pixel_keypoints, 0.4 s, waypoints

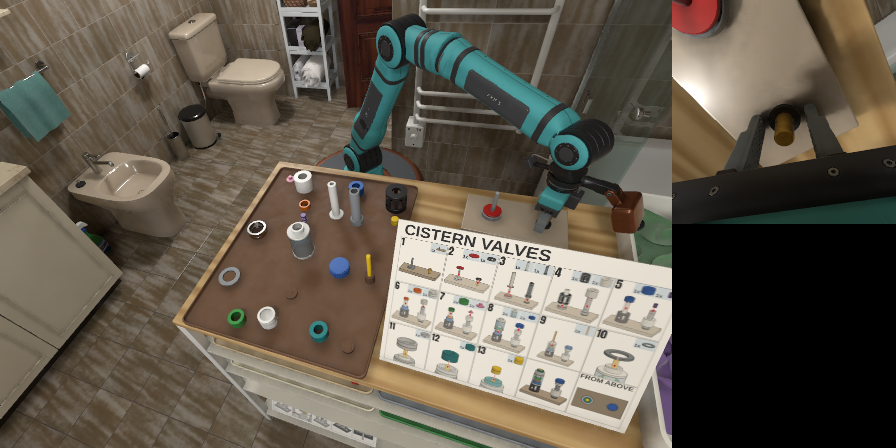R 505 -7 877, 11 66 74, 66 -61 44, 44. Base. Camera 737, -11 -66 -74

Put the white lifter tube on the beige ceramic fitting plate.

R721413459 B500500500
